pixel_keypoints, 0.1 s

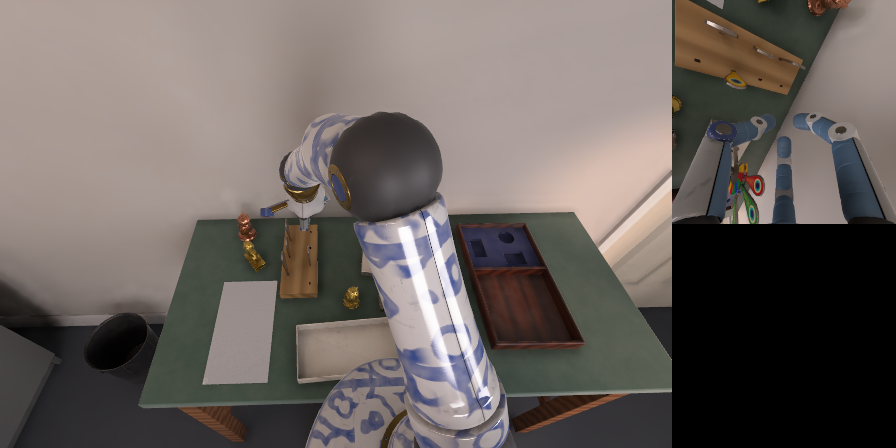R -71 -32 837, -3 25 97, 9 -96 25, 24, tips 0 -20 146, 18 10 147, -17 10 147. Base. Head -2 50. Camera 826, 0 -64 -76

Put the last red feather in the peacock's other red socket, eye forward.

R449440537452484522458467526t500500500i501500499m500500500
